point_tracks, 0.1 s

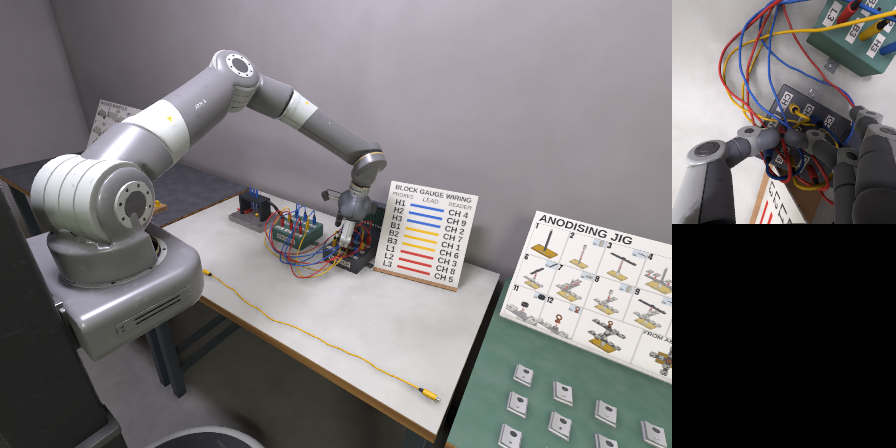R 25 49 1102, -23 81 54, 13 -52 84, 4, tips 0 -17 159, 30 94 176, 0 11 162, -30 96 176. Camera 667, 4 -87 -49
0: (352.7, 206.8, 1.038)
1: (342.6, 240.7, 1.092)
2: (343.5, 236.5, 1.112)
3: (0.000, -0.017, 0.159)
4: (0.030, 0.094, 0.176)
5: (0.000, 0.011, 0.162)
6: (-0.030, 0.096, 0.176)

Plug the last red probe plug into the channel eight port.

0: (352.6, 208.1, 1.040)
1: (342.5, 241.6, 1.095)
2: (343.2, 238.1, 1.112)
3: (0.000, 0.001, 0.148)
4: (0.030, 0.094, 0.177)
5: (0.000, -0.016, 0.142)
6: (-0.030, 0.095, 0.176)
